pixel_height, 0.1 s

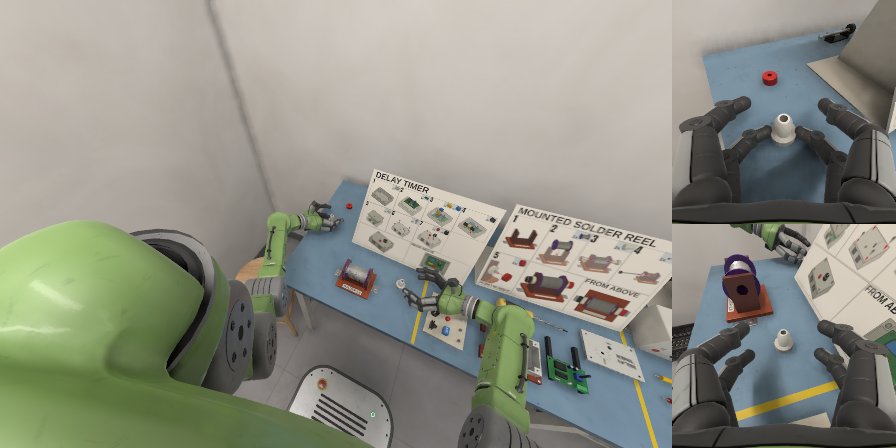R 256 692 307, -69 43 59, 65 0 76, 75, tips 19 -45 146, 18 45 147, -18 45 147, -18 -45 146. L -12 727 628, 75 42 51, 57 0 -82, 74, tips 18 45 147, 18 -45 146, -18 -21 144, -18 20 144. Base. Head 26 51. Camera 755, 0 78 63, 100 0 0

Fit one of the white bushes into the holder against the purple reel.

R413283063500500500499t500500500i500501500m500500500r500499500 L332216028500500500499t500500500i500500500m500517493r500483493 B500500500
